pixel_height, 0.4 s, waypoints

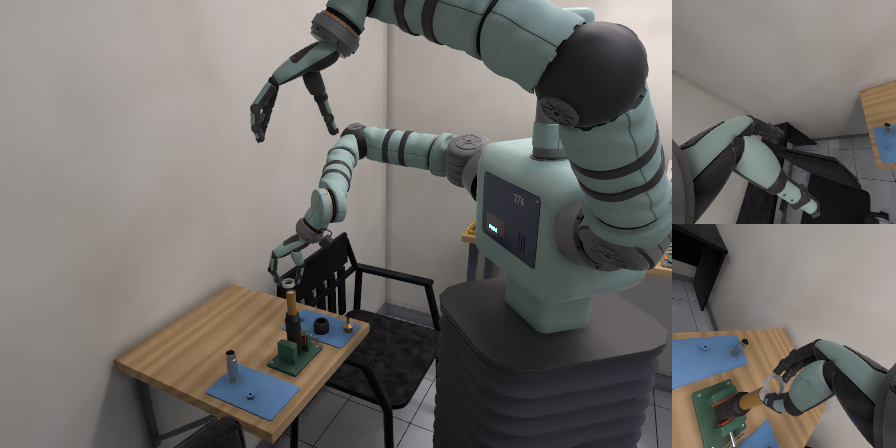R -126 503 941, -1 100 0, -100 -1 6, 24, tips 13 20 105, 21 56 106, 5 56 105. L -56 109 630, 0 100 0, 98 0 20, 81, tips 13 10 103, 18 -89 104, 3 -90 105. Base. Camera 722, -1 36 93, 100 3 0

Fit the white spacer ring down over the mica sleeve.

R288280214501499499485t502514496i499494498m500495498 L295130613500500500500 B501500500
